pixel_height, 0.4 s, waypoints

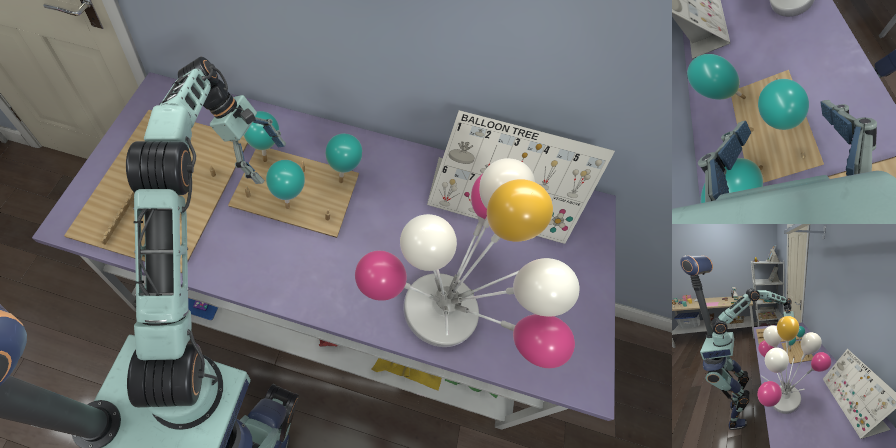R -124 1013 751, 53 82 -21, -37 0 -93, 118. Base. Camera 1225, 4 87 49, 100 -5 0

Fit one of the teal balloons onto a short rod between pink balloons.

R286179150500499499500 B500500500
